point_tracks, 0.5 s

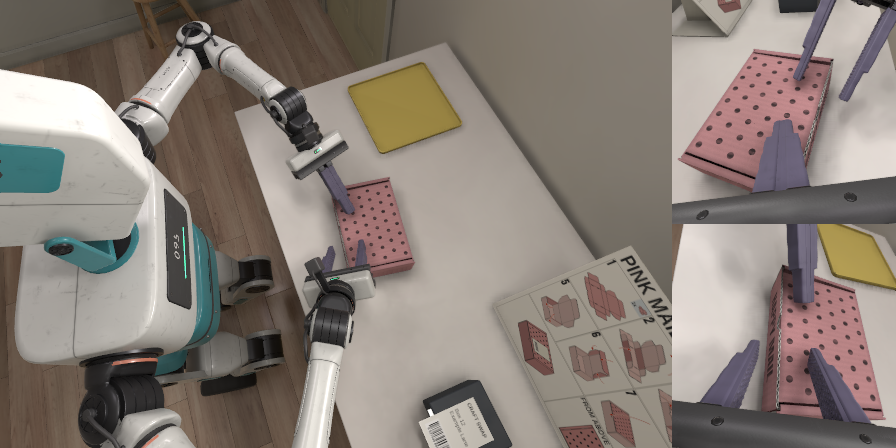R 24 57 832, 12 -43 89, 95 -22 -24, 60. L 27 -38 861, 49 80 34, -80 57 -19, 0. Base. Camera 863, -4 -38 -93
0: (339.6, 279.1, 0.724)
1: (328.7, 252.4, 0.841)
2: (362.8, 245.1, 0.822)
10: (320.8, 162.1, 0.820)
11: (343.4, 209.1, 0.859)
12: (350.3, 204.3, 0.863)
base: (0.000, 0.000, 0.000)

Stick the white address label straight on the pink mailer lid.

0: (339.9, 277.6, 0.714)
1: (328.5, 251.1, 0.831)
2: (363.1, 243.9, 0.813)
10: (321.2, 163.0, 0.825)
11: (343.3, 209.9, 0.865)
12: (350.2, 205.0, 0.869)
